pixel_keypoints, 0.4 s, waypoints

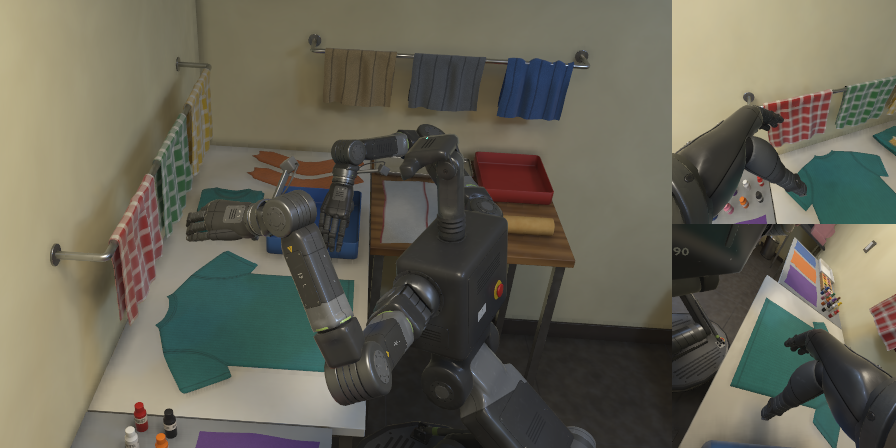R 14 31 1923, -5 84 55, -23 52 -82, 96, tips 15 -12 123, 21 106 124, 4 106 125, -13 107 122, -28 104 102. L -215 8 1393, -20 34 92, 96 25 12, 96, tips 15 12 123, 21 -106 124, 4 -106 125, -13 -107 122, -28 -104 102. Base. Camera 1246, 4 -83 -55

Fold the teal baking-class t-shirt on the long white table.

R507458500t500500500i500500500r500500500l500500500 L378500530408522532352500534 B500500500
